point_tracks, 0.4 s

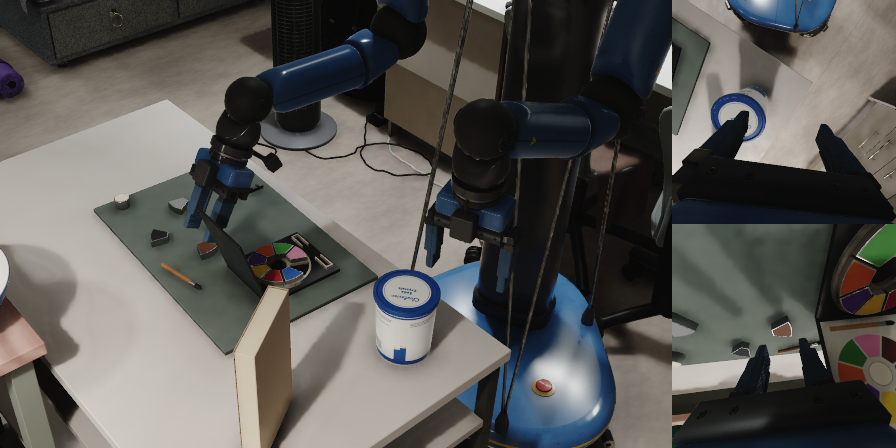R -217 6 1537, -36 89 27, 68 45 -58, 42. L 182 60 1296, -1 79 61, 87 31 -39, 94. Base. Camera 1004, 1 -79 -61
0: (225.9, 159.8, 1.505)
1: (190.5, 218.5, 1.555)
2: (213.3, 235.5, 1.519)
10: (475.6, 195.9, 1.223)
11: (506.2, 280.3, 1.274)
12: (429.6, 253.4, 1.318)
base: (0.000, 0.000, 0.000)

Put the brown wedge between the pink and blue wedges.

0: (226.2, 164.9, 1.509)
1: (190.1, 223.3, 1.558)
2: (212.9, 240.4, 1.522)
10: (475.8, 195.7, 1.223)
11: (506.3, 280.0, 1.274)
12: (429.8, 253.2, 1.318)
